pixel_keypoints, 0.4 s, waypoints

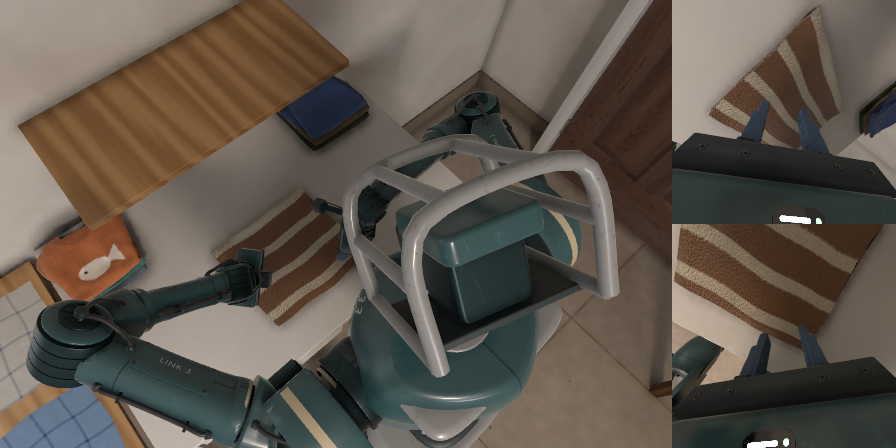R 15 50 1110, -22 41 89, 12 -89 44, 40. L -170 106 1069, 5 1 100, 11 -99 0, 41. Base. Camera 1891, 1 -43 -90

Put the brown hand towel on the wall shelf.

R497524491480566497495530496 L414505550429502548414541536 B500500500
